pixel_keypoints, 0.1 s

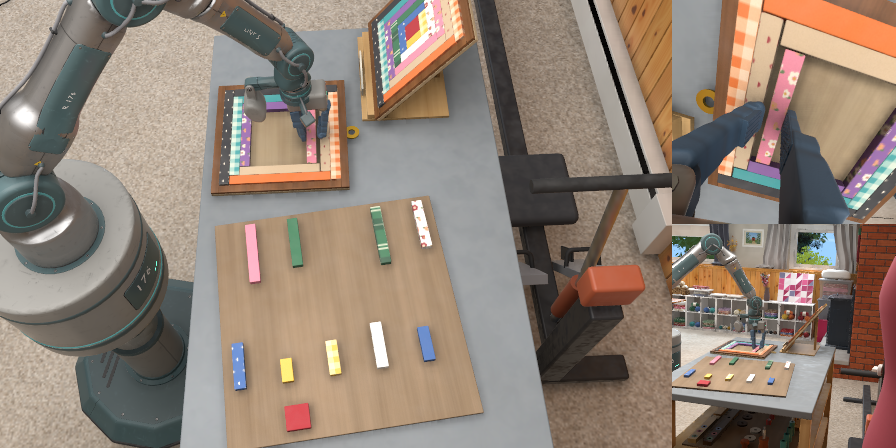R -68 -205 1411, 9 48 87, -100 8 6, 25. Base. Camera 1163, -4 -48 -88

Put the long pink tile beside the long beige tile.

R465310500482361500462364500
